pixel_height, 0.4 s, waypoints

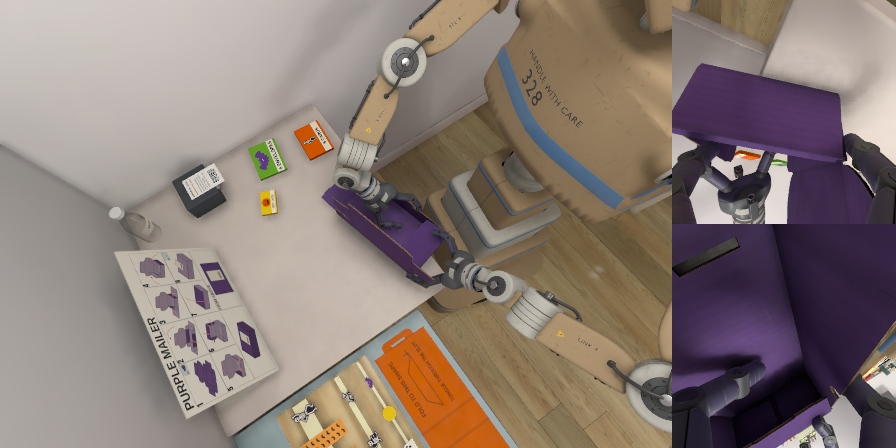R 122 944 345, 64 72 -28, 74 -49 46, 49, tips 0 -24 143, 0 41 148. L 154 908 233, -55 68 48, -52 17 -83, 111, tips 0 61 146, 0 -66 145. Base. Camera 971, -7 94 34, 100 7 0

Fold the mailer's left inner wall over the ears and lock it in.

R405219023502501499505t500487504i500492499 L421260050482479475485t500495500i500511503 B500499500
